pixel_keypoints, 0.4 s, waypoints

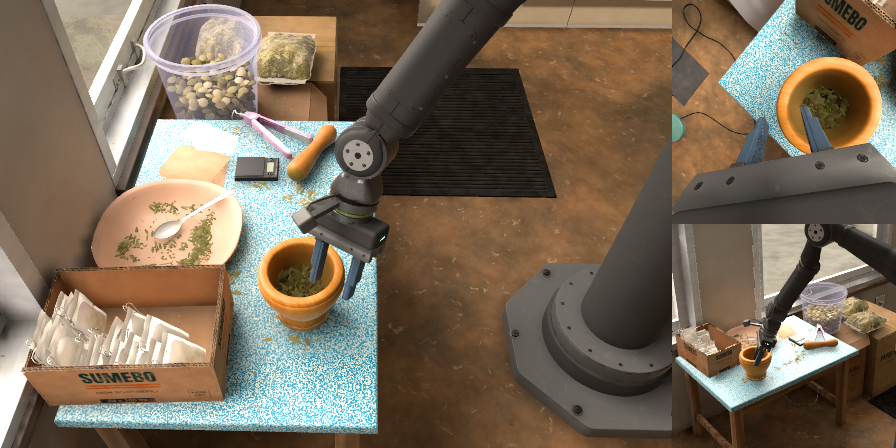R -5 87 909, -21 85 48, -83 -41 37, 48. Camera 859, 0 -66 -75

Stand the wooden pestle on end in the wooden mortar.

R510393534510511532475483533
